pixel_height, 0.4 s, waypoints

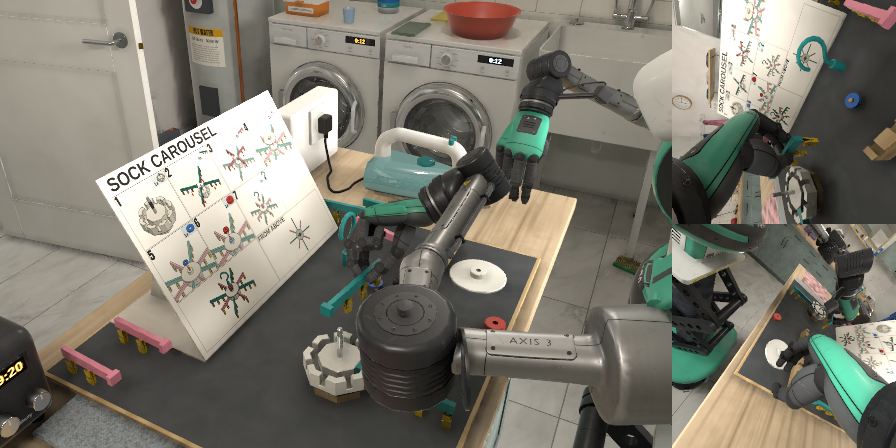R 337 514 963, -1 100 0, -49 -1 -87, 25, tips 15 27 124, 24 67 125, 6 67 125, -10 41 66, -22 40 59. L 47 532 739, -39 84 -38, 81 12 -57, 2, tips 14 -38 124, 24 -55 125, 6 -56 125, -10 -42 56, -22 -42 50. Base. Camera 648, 0 52 86, 100 0 0

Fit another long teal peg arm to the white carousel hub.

R522190134500500500500t500500500m500499500r500500499l500500499 L379284086500488500498t503476490i497512495m500511495r500500501l500500500 B500500500
